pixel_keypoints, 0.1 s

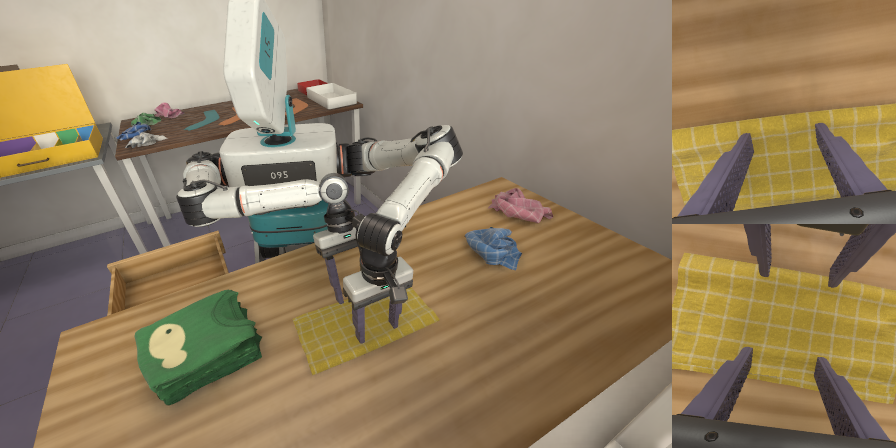R 45 164 794, 20 94 29, -91 29 -31, 71. L 89 226 710, 6 81 59, -91 29 -31, 71. Base. Camera 1450, -6 -81 -59

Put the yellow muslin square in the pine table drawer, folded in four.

R508535503534592503501612504 L541601504521669504558645503 B500500500
